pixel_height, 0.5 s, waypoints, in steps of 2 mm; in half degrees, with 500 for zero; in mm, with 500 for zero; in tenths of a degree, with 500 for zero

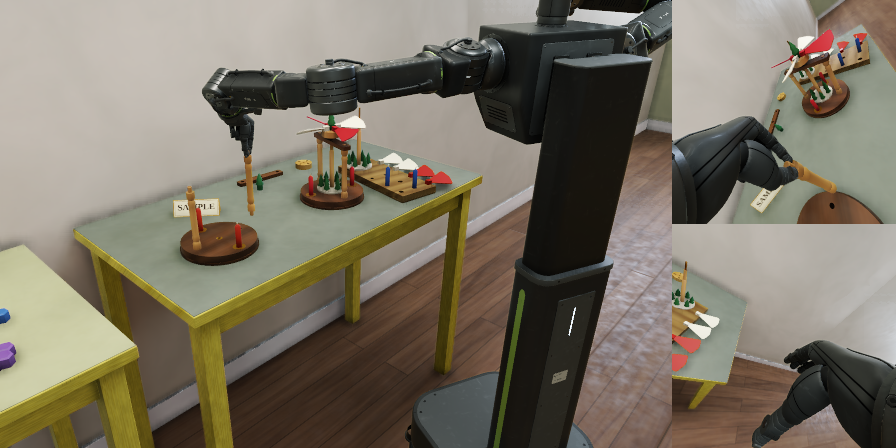R 575 260 1660, 0 100 0, -30 0 96, 81, tips 13 -10 103, 18 89 104, 3 90 105, -11 90 102, -24 88 86. L -221 436 1318, 2 100 0, -15 0 -99, 1, tips 12 -29 105, 13 -47 106, 5 -37 56, -8 -35 51, -18 -34 46. Base. Camera 1521, 0 44 90, 100 0 0

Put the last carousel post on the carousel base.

R532055630500500500500 L232161531499499502499t501494498i501506498m500500500r500500500l500500500
